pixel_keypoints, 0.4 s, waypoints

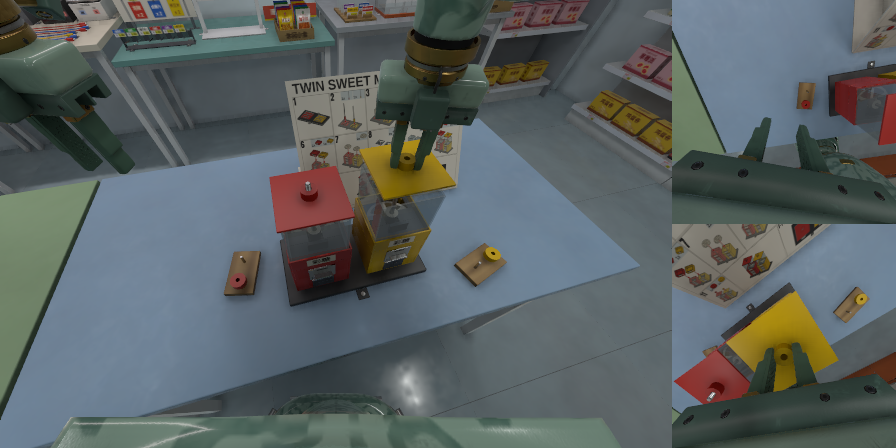R 105 -96 361, 0 58 82, 99 11 -7, 23. L -288 -79 304, 1 59 81, 99 11 -9, 36. Base. Head 0 54. Camera 498, 0 -59 -81

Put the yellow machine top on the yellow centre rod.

R593284529557408520579411522 L160236500 B500500500
